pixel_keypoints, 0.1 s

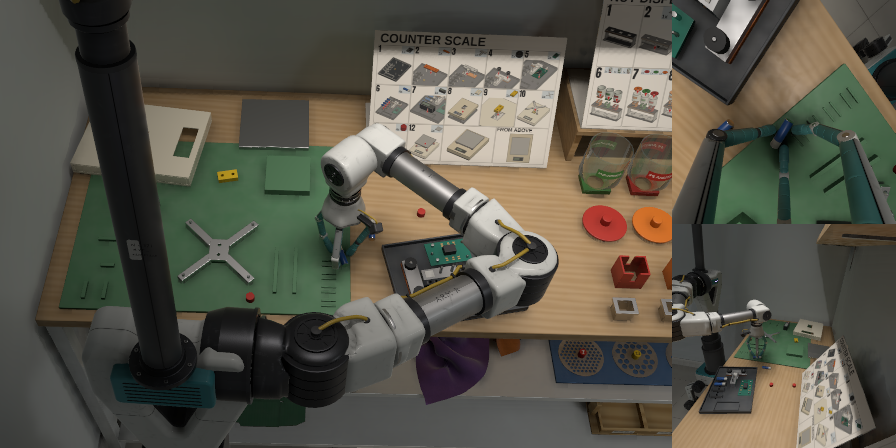R 8 64 1635, -5 59 81, -95 23 -22, 28, tips 0 -21 200, 17 10 199, -18 11 200. Base. Camera 2161, 5 -59 -81

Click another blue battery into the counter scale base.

R506494501512541500493548501t500501500i500499500m501499500 B500500500
